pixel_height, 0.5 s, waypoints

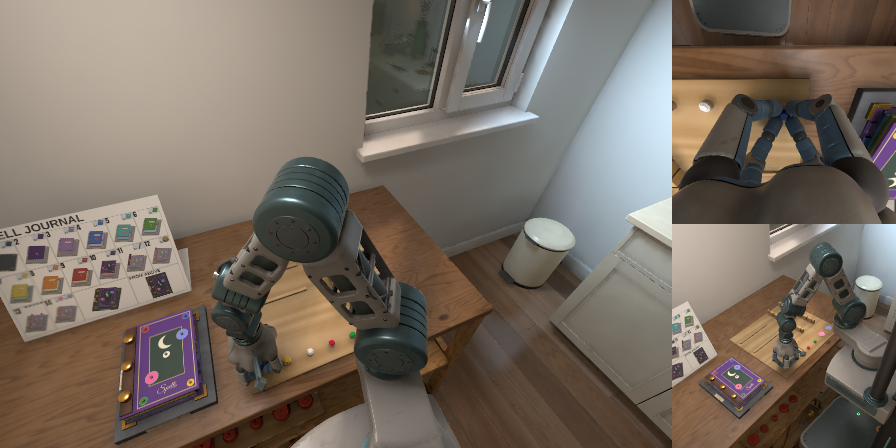R -178 747 302, 0 100 0, -93 0 38, 13, tips 0 -16 158, 16 0 158, 0 16 158, -16 0 158. Base. Camera 794, 0 69 73, 100 0 0

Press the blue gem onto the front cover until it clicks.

R237342103500500500487t500502500i497500498m500497499r503500498 B500500500
